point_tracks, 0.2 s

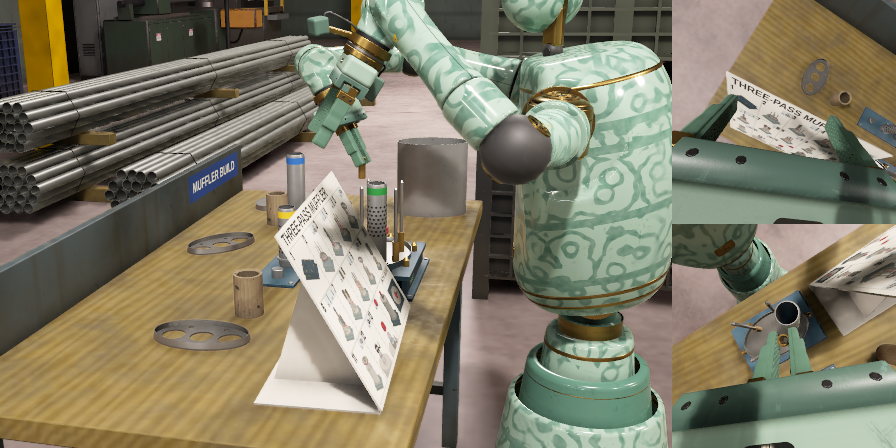R 51 -129 1691, 43 90 -2, -53 24 -81, 13. L -25 -138 1261, -51 84 20, -8 -27 96, 110. Base. Camera 602, -1 -96 -28
0: (334.3, 104.4, 1.693)
1: (364.4, 156.9, 1.704)
2: (356.1, 159.7, 1.678)
10: (359.9, 60.0, 1.238)
11: (316.0, 123.4, 1.324)
12: (321.1, 138.0, 1.199)
base: (0.000, 0.000, 0.000)

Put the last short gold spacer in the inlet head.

0: (334.4, 107.1, 1.695)
1: (364.1, 159.6, 1.705)
2: (356.7, 162.3, 1.681)
10: (360.1, 59.9, 1.238)
11: (316.1, 123.3, 1.324)
12: (321.2, 137.8, 1.199)
